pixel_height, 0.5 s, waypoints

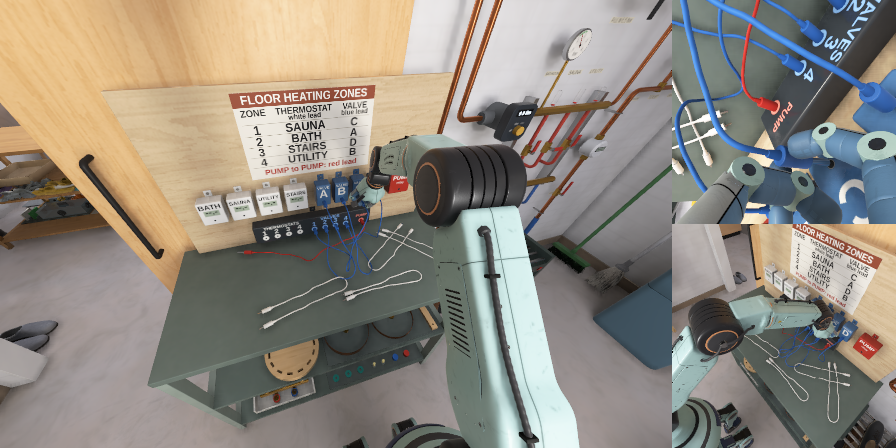R 104 508 680, -13 91 40, -28 -42 86, 21, tips 0 28 100, 13 5 134, -13 4 134. Base. Camera 685, 0 66 75, 100 0 0

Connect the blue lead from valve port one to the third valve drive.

R361202178500500500486t500500500i492498496m509499496 B500500500
